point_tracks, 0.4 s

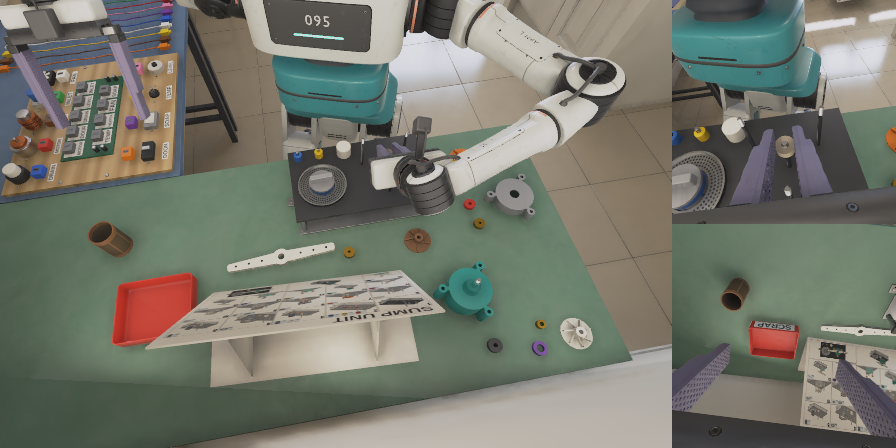R -399 -184 606, 8 82 57, 99 -12 2, 128. L 112 -159 766, -11 -42 90, 99 -17 4, 21. Base. Camera 1572, -3 -44 -90
0: (64.3, 36.2, 0.538)
1: (57.0, 119.6, 0.605)
2: (144.5, 109.9, 0.608)
10: (402.6, 164.3, 0.658)
11: (396.3, 147.8, 0.767)
12: (377.6, 150.8, 0.765)
base: (0.000, 0.000, 0.000)

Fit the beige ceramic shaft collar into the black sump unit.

0: (64.4, 36.1, 0.538)
1: (57.1, 119.6, 0.605)
2: (144.7, 109.8, 0.608)
10: (401.8, 164.6, 0.661)
11: (390.9, 149.0, 0.770)
12: (381.9, 150.5, 0.769)
